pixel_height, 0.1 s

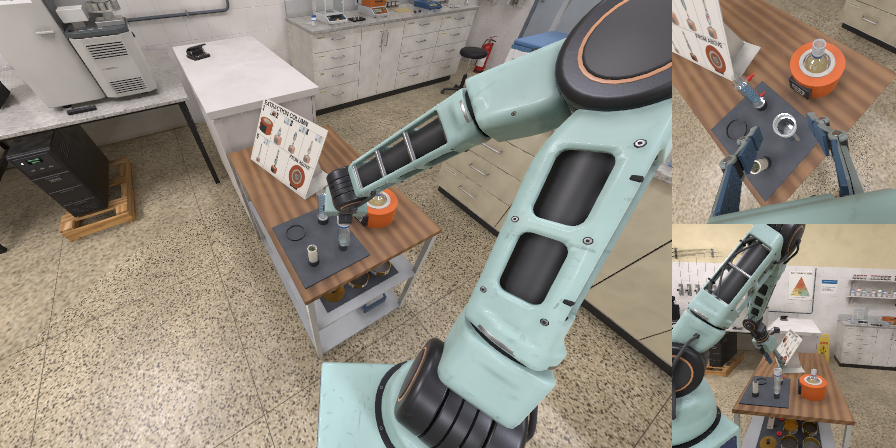R 27 544 508, 2 83 56, 100 0 -4, 75. Camera 765, 0 76 65, 100 0 0

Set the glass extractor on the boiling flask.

R343212218499500501500
